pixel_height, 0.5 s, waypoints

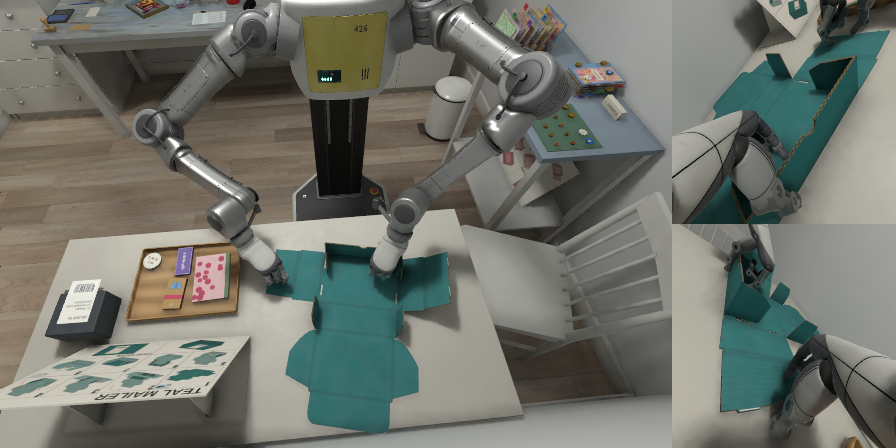R -188 866 348, 8 99 -15, 74 -16 -66, 23, tips 15 24 122, 17 78 124, 7 47 80, -11 43 71. L 121 852 372, 10 98 16, 50 -19 84, 35, tips 12 -8 133, 18 -72 133, 7 -47 79, -11 -43 70. Base. Camera 873, -1 86 52, 100 1 0

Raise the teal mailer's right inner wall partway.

R276274010500499500499t501501501i500501500m500500500r500500500 L380265006503500498512t500499500i499474503m500500500r500500500 B500500500
